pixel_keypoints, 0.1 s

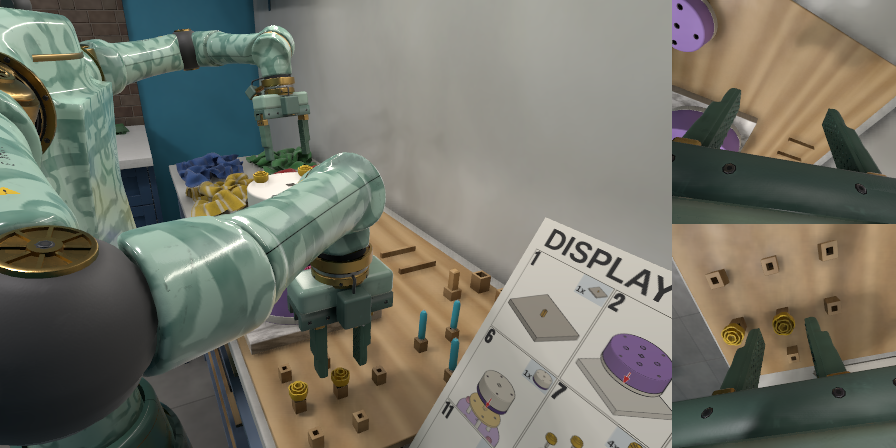R 5 162 528, 1 91 41, 91 -17 37, 41. L -104 -157 947, 11 96 26, 79 -25 57, 80. Base. Camera 431, -1 -91 -40

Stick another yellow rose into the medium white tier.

R502572502 L443306500 B500500500
